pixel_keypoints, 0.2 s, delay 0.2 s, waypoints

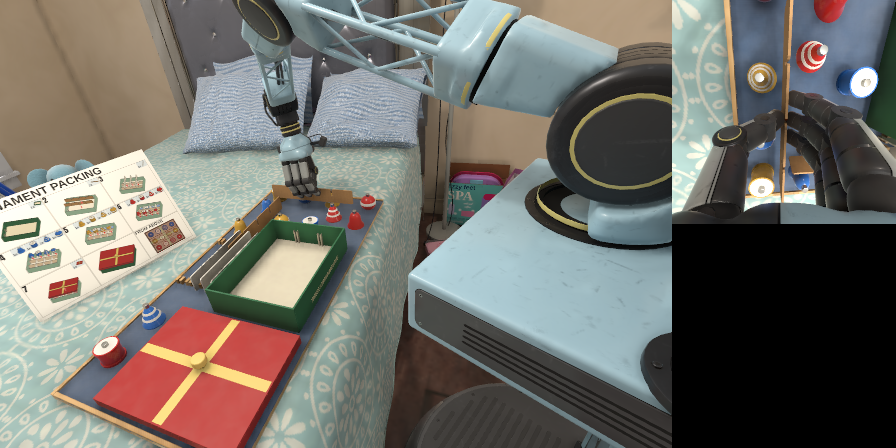R -83 -109 1103, 27 89 37, -38 45 -81, 0, tips 0 -10 175, 30 11 178, 0 10 178, -30 10 178. Base. Camera 570, -12 -84 -54

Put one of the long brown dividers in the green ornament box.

R458366454472423457467428452t500519491i500490496m500491496r500492497 B499500500
